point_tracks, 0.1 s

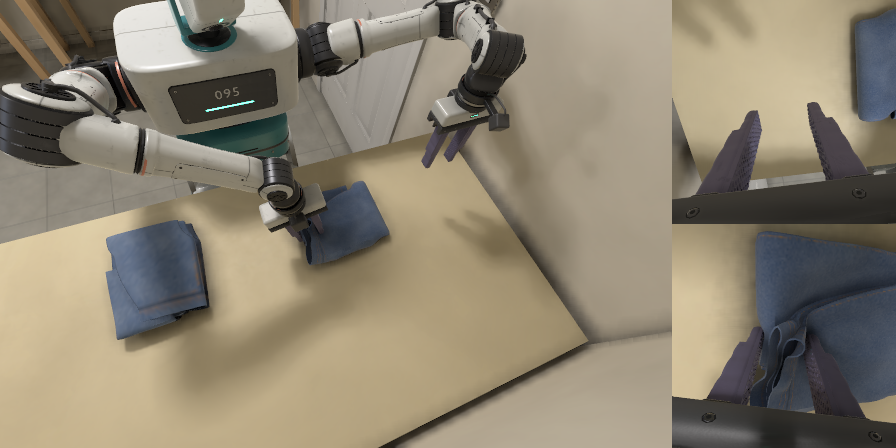R -65 19 795, 15 37 92, 93 -37 0, 43. L 235 -152 743, -8 46 89, -93 29 -24, 50. Base. Camera 1521, 9 -46 -89
0: (295.6, 211.1, 0.685)
1: (296.5, 235.5, 0.795)
2: (320.3, 226.0, 0.795)
10: (459.5, 118.0, 0.637)
11: (424.4, 160.6, 0.735)
12: (450.1, 153.2, 0.752)
base: (0.000, 0.000, 0.000)

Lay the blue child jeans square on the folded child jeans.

0: (296.0, 211.4, 0.686)
1: (298.6, 235.0, 0.797)
2: (320.3, 226.0, 0.796)
10: (459.6, 118.1, 0.637)
11: (424.4, 160.7, 0.735)
12: (450.1, 153.3, 0.752)
